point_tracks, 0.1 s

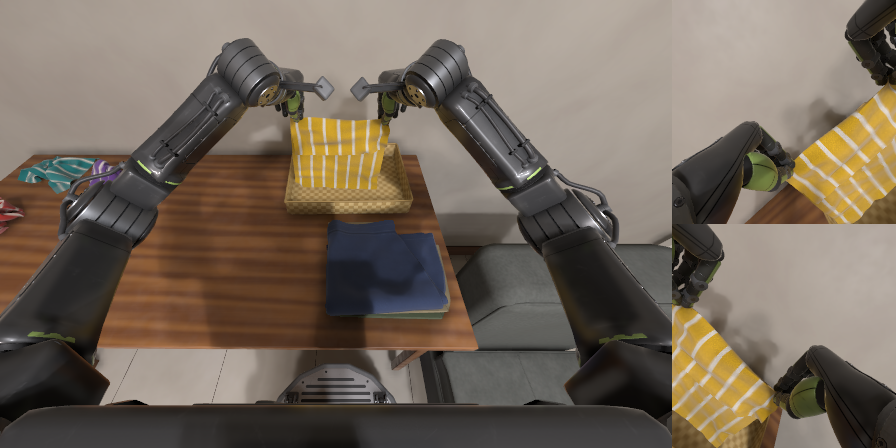R 110 -249 556, 0 29 96, -16 -95 29, 0, tips 14 37 125, 20 49 125, 5 49 125, -12 46 121, -28 49 109. L -89 -250 555, 0 28 96, -16 95 -28, 0, tips 14 -41 124, 22 -48 125, 4 -51 126, -13 -47 121, -27 -49 109. Base. Head 0 52. Camera 1353, 0 -61 -79
0: (394.9, 67.8, 0.441)
1: (383.7, 118.5, 0.553)
2: (381.9, 111.4, 0.559)
3: (0.014, 0.037, 0.125)
4: (0.020, 0.049, 0.125)
5: (0.005, 0.049, 0.125)
6: (-0.012, 0.046, 0.121)
7: (-0.028, 0.049, 0.109)
10: (285.9, 66.6, 0.440)
11: (295.1, 117.5, 0.552)
12: (296.9, 110.4, 0.558)
13: (0.014, -0.041, 0.124)
14: (0.022, -0.048, 0.125)
15: (0.004, -0.051, 0.126)
16: (-0.013, -0.047, 0.121)
17: (-0.027, -0.049, 0.109)
base: (0.000, 0.000, 0.000)
head: (0.000, 0.906)

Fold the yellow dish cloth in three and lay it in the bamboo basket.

0: (393.8, 67.5, 0.440)
1: (383.0, 118.3, 0.552)
2: (381.2, 111.2, 0.558)
3: (0.017, 0.057, 0.117)
4: (0.020, 0.039, 0.121)
5: (0.005, 0.045, 0.123)
7: (-0.028, 0.048, 0.109)
10: (284.6, 66.6, 0.439)
11: (294.3, 117.5, 0.551)
12: (296.1, 110.4, 0.557)
13: (0.017, -0.058, 0.117)
14: (0.020, -0.038, 0.121)
15: (0.005, -0.044, 0.123)
16: (-0.013, -0.047, 0.122)
base: (0.002, -0.011, 0.000)
head: (0.002, 0.905)
